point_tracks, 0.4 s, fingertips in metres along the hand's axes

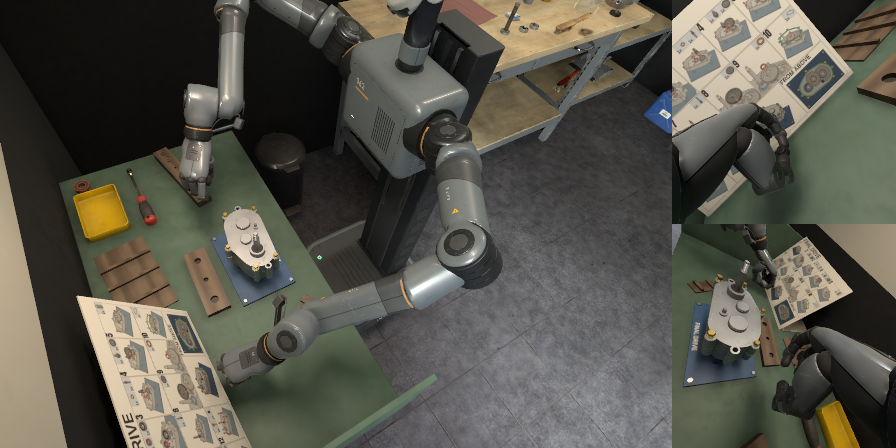R -332 -87 1030, -10 57 82, -15 80 -58, 10, tips 18 28 108, 26 65 109, 6 44 75, -13 40 67. L -213 324 904, -17 56 81, 92 -19 33, 2, tips 17 -32 107, 25 -56 110, 6 -44 67, -13 -41 60. Base. Camera 1807, 10 -57 -82
0: (196.6, 156.2, 0.932)
1: (206.9, 184.7, 1.039)
2: (203.0, 193.6, 1.022)
3 thumb: (0.018, 0.028, 0.108)
4 index: (0.026, 0.065, 0.109)
5 middle: (0.006, 0.044, 0.075)
6 ring: (-0.013, 0.040, 0.067)
10: (238.9, 351.5, 0.807)
11: (244.7, 366.2, 0.907)
12: (235.0, 369.2, 0.900)
13 thumb: (0.017, -0.032, 0.107)
14 index: (0.025, -0.056, 0.110)
15 middle: (0.006, -0.044, 0.067)
16 ring: (-0.013, -0.041, 0.060)
base: (0.000, 0.000, 0.000)

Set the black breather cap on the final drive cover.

0: (196.8, 156.0, 0.932)
1: (207.0, 184.6, 1.039)
2: (203.1, 193.5, 1.022)
4 index: (0.026, 0.064, 0.109)
5 middle: (0.006, 0.043, 0.074)
10: (238.4, 324.9, 0.777)
11: (243.9, 343.3, 0.878)
12: (234.6, 345.5, 0.872)
13 thumb: (0.018, -0.035, 0.106)
14 index: (0.025, -0.053, 0.108)
15 middle: (0.006, -0.044, 0.068)
